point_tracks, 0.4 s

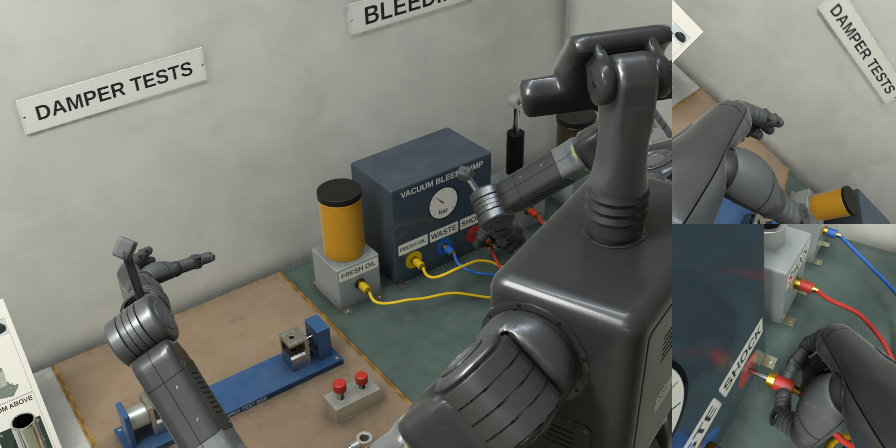R 314 46 1874, -30 59 75, 83 -24 51, 2, tips 17 35 106, 18 59 109, 6 45 63, -10 43 56, -22 42 51. L -236 49 1314, 50 -36 79, 85 1 -53, 96, tips 15 12 123, 21 -106 124, 4 -106 125, -13 -107 122, -28 -104 102. Base. Camera 1124, -8 -83 -54
0: (509.6, 210.8, 1.784)
1: (480.3, 246.2, 1.869)
2: (488.0, 243.5, 1.880)
3: (0.017, 0.035, 0.106)
4: (0.018, 0.059, 0.109)
5: (0.006, 0.045, 0.063)
6: (-0.010, 0.043, 0.056)
7: (-0.022, 0.042, 0.051)
10: (118.7, 289.9, 1.219)
11: (205.2, 257.3, 1.284)
12: (145.9, 254.9, 1.345)
13: (0.015, 0.012, 0.123)
14: (0.021, -0.106, 0.124)
15: (0.004, -0.106, 0.125)
16: (-0.013, -0.107, 0.122)
17: (-0.028, -0.104, 0.102)
base: (0.000, 0.000, 0.000)

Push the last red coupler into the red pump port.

0: (507.0, 210.0, 1.787)
1: (478.5, 244.5, 1.874)
2: (485.7, 242.2, 1.883)
3: (0.022, 0.063, 0.085)
4: (0.025, 0.030, 0.084)
6: (-0.011, 0.043, 0.056)
7: (-0.021, 0.042, 0.051)
10: (118.9, 289.9, 1.219)
11: (205.4, 257.3, 1.284)
12: (146.1, 254.8, 1.345)
